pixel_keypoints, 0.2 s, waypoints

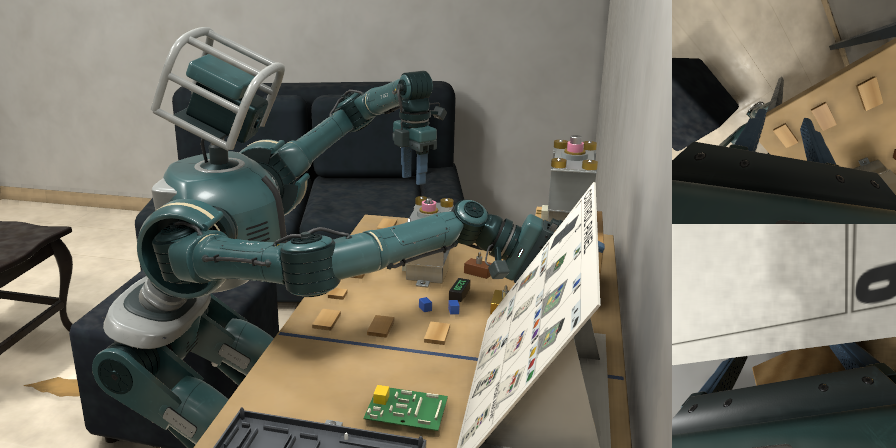R 413 86 1303, 90 43 -10, -34 82 45, 110. L 179 -112 1771, 2 93 38, 48 32 -82, 49. Base. Camera 649, -3 -93 -37

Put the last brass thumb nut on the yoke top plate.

R678533501761525499728619498 L577351500
